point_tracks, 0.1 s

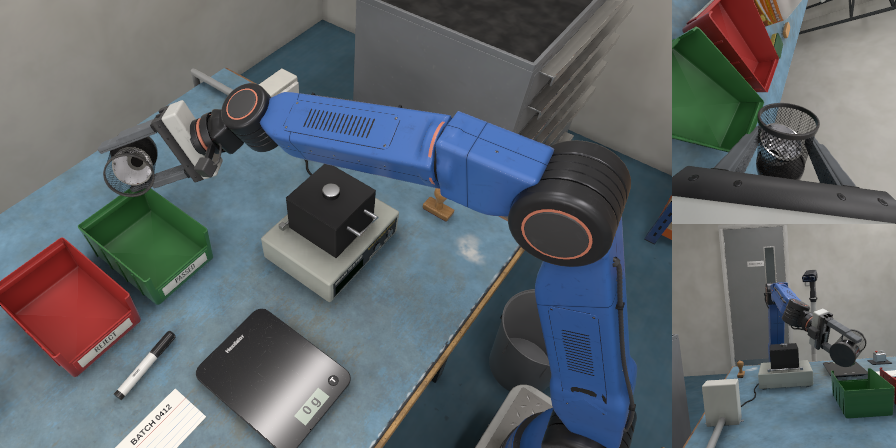R -379 -103 971, -91 25 32, -40 -71 -58, 78. Camera 893, 0 -62 -78
0: (177.5, 145.3, 0.933)
1: (138.9, 185.8, 1.000)
2: (104.3, 143.2, 0.943)

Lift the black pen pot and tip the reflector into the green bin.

0: (175.8, 156.2, 0.954)
1: (138.5, 189.5, 1.026)
2: (106.8, 155.2, 0.969)
